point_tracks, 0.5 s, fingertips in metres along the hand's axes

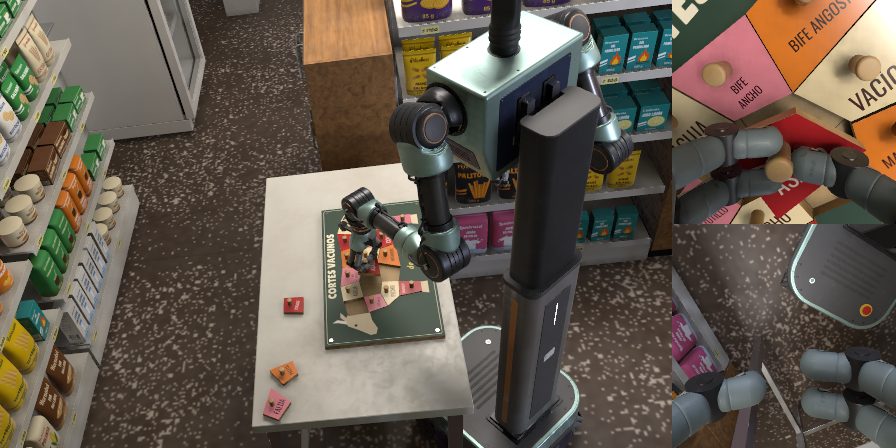R 509 -130 2143, 11 74 66, -34 65 -68, 18, tips 0 -18 129, 12 17 131, -12 17 130. L 87 116 2004, 12 72 68, 68 -56 47, 3, tips 0 11 129, 12 -9 131, -12 -8 130. Base. Camera 2375, -12 -70 -70
0: (504.2, 148.2, 2.064)
1: (503.4, 176.5, 2.156)
2: (501.2, 184.1, 2.131)
3 thumb: (0.000, -0.018, 0.129)
4 index: (0.012, 0.017, 0.131)
5 middle: (-0.012, 0.017, 0.130)
10: (361.8, 234.0, 1.922)
11: (368.2, 261.5, 2.010)
12: (363.0, 266.2, 1.999)
13 thumb: (0.000, 0.011, 0.129)
14 index: (0.012, -0.009, 0.131)
15 middle: (-0.012, -0.008, 0.130)
base: (0.000, 0.000, 0.000)

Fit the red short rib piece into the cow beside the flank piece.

0: (503.9, 148.2, 2.064)
1: (503.2, 176.4, 2.156)
2: (501.0, 184.1, 2.131)
4 index: (0.012, 0.017, 0.130)
10: (362.5, 238.0, 1.933)
11: (368.7, 265.5, 2.020)
12: (364.0, 269.7, 2.010)
13 thumb: (0.000, 0.010, 0.128)
14 index: (0.012, -0.008, 0.130)
15 middle: (-0.012, -0.007, 0.130)
